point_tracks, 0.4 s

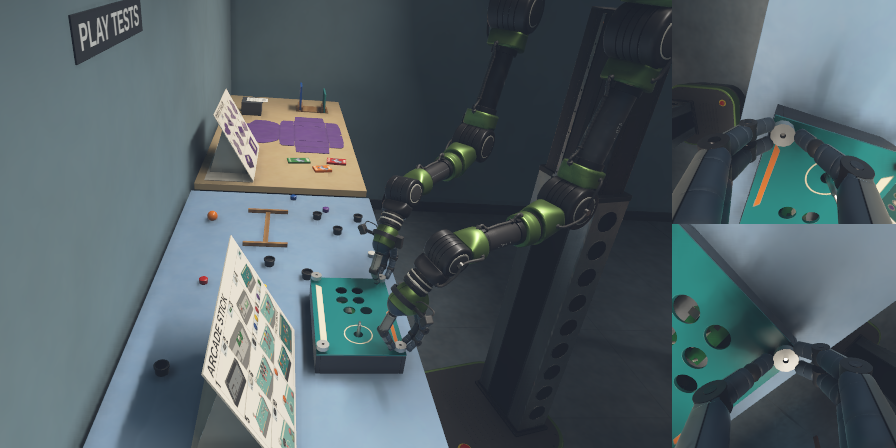R 119 138 1371, -8 88 46, 52 -35 77, 21, tips 0 -20 145, 12 19 146, -12 18 146. L 142 262 1132, -9 89 46, -95 7 -31, 21, tips 0 20 146, 12 -18 147, -12 -18 147. Base. Camera 820, 8 -88 -46
0: (385.4, 235.3, 1.315)
1: (376.1, 277.9, 1.355)
2: (383.1, 271.3, 1.387)
3: (0.000, -0.020, 0.145)
4: (0.012, 0.019, 0.146)
5: (-0.012, 0.018, 0.146)
10: (407.7, 297.1, 1.077)
11: (390.9, 343.0, 1.126)
12: (407.7, 340.4, 1.138)
13: (0.000, 0.020, 0.146)
14: (0.012, -0.018, 0.147)
15: (-0.012, -0.018, 0.147)
base: (0.000, 0.000, 0.000)

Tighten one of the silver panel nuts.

0: (385.8, 235.2, 1.315)
1: (381.1, 279.4, 1.350)
2: (379.0, 269.5, 1.392)
3: (0.000, -0.023, 0.145)
4: (0.012, 0.021, 0.146)
5: (-0.012, 0.021, 0.146)
10: (407.5, 297.2, 1.079)
11: (394.0, 340.3, 1.136)
12: (404.6, 343.0, 1.131)
13: (0.000, 0.011, 0.142)
14: (0.012, -0.011, 0.145)
15: (-0.012, -0.012, 0.145)
